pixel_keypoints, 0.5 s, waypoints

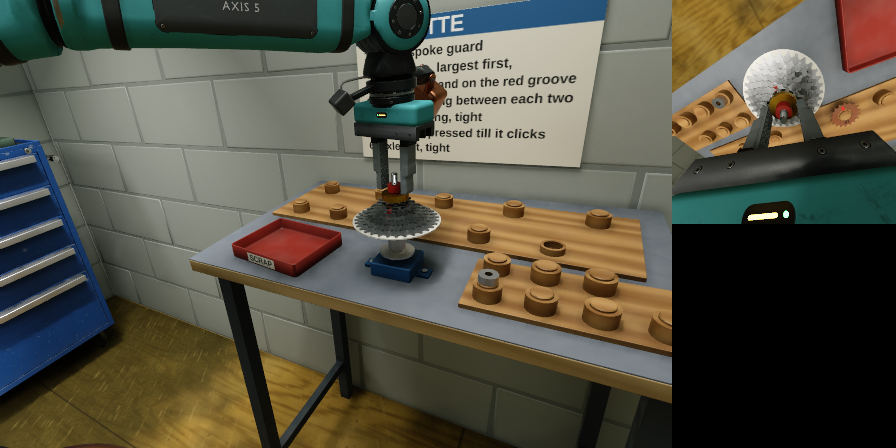R 90 -63 597, 9 91 41, -70 -23 67, 35. Base. Camera 351, -10 -91 -41

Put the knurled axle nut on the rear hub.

R554299488572426489543418490 B500500500
